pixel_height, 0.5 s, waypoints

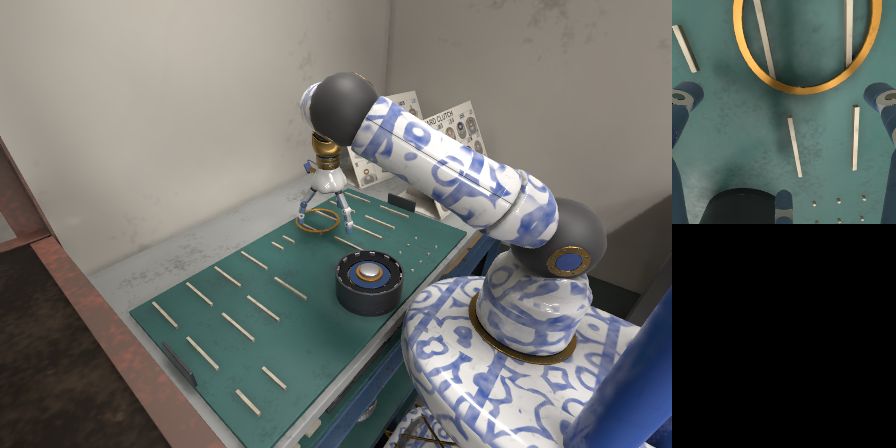R -20 480 776, 1 100 0, 99 -1 17, 140, tips 0 -78 147, 67 39 146, -68 39 147. Base. Camera 562, 0 54 84, 100 1 0

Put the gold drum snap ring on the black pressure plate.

R317208059500508501499t500501500i500500500m500500500 B500500500
